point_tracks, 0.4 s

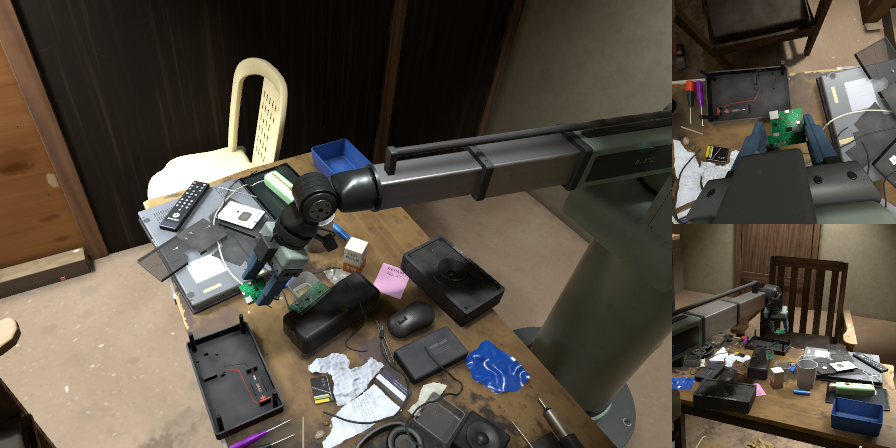R -146 117 910, -51 74 44, -51 -67 54, 54. Camera 1514, 5 -73 -68
0: (286.8, 238.8, 0.857)
1: (265.5, 300.3, 0.890)
2: (248.9, 271.1, 0.930)

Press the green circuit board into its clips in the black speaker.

0: (251.3, 276.1, 0.831)
1: (228.4, 337.1, 0.861)
2: (218.0, 311.1, 0.900)
